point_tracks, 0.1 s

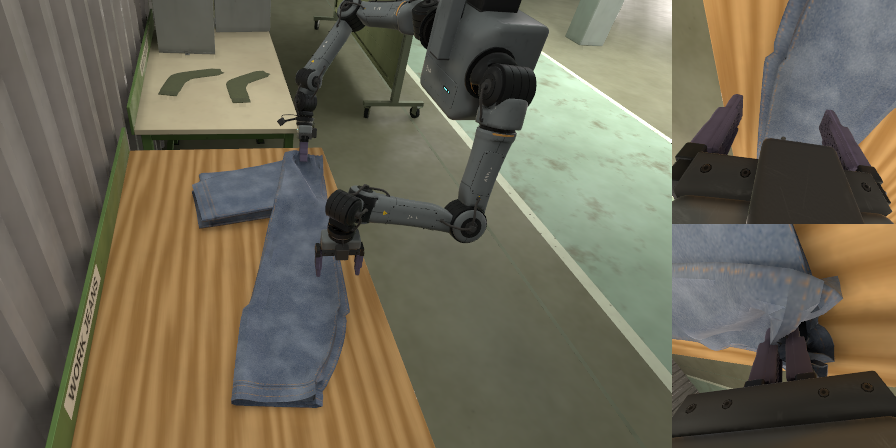R -125 -250 1747, -6 97 22, -16 -23 96, 11. L 4 119 1209, -6 76 65, -99 2 -13, 92. Base. Camera 1810, 12 -76 -64
0: (303.5, 124.9, 1.721)
1: (302.5, 157.5, 1.732)
2: (301.8, 156.7, 1.763)
10: (340.0, 234.5, 1.130)
11: (315.5, 269.1, 1.202)
12: (357.6, 267.6, 1.216)
base: (0.000, 0.000, 0.000)

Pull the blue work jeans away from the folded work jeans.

0: (303.8, 120.9, 1.695)
1: (302.9, 154.0, 1.711)
2: (302.4, 153.3, 1.736)
